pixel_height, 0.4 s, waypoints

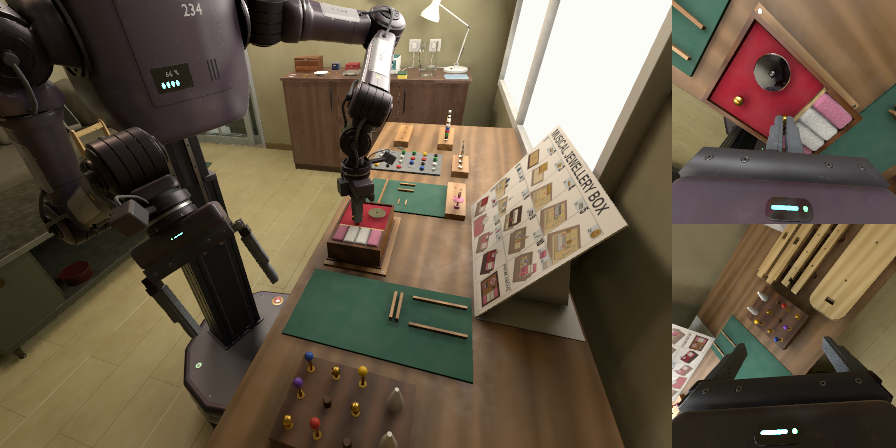R -155 320 278, 47 82 -32, -85 32 -43, 110. L 30 468 666, 0 100 0, 30 0 -95, 3. Base. Camera 550, -3 59 81, 100 5 0

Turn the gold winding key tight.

R231299230 L357216083501596499501 B500500500
